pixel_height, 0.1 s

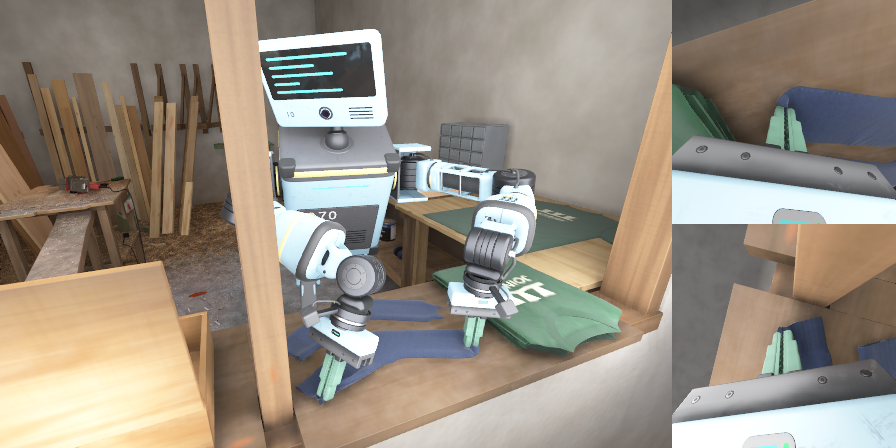R -29 461 440, -31 91 -29, -74 -4 67, 2. L 268 463 562, -4 100 0, -99 -4 13, 3. Base. Camera 477, -1 34 94, 100 3 0

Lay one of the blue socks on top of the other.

R325390013501500500499 L469341010501500500502 B500500500
